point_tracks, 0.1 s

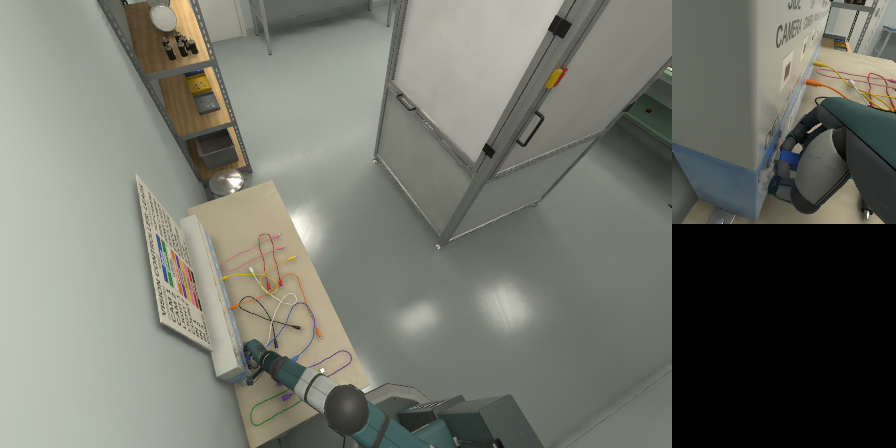R -335 502 1148, -52 62 59, -39 -78 49, 4, tips 15 33 107, 18 59 109, 7 45 62. Base. Camera 1283, 1 -54 -84
0: (257.2, 345.3, 1.077)
1: (246.0, 361.0, 1.142)
2: (244.5, 354.5, 1.153)
3: (0.015, 0.033, 0.107)
4: (0.018, 0.059, 0.109)
5: (0.007, 0.045, 0.062)
base: (0.000, 0.000, 0.000)

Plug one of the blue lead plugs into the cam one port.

0: (255.1, 346.4, 1.076)
1: (243.8, 361.5, 1.142)
2: (242.5, 356.2, 1.151)
3: (0.020, 0.054, 0.094)
4: (0.023, 0.038, 0.094)
base: (0.000, 0.000, -0.001)
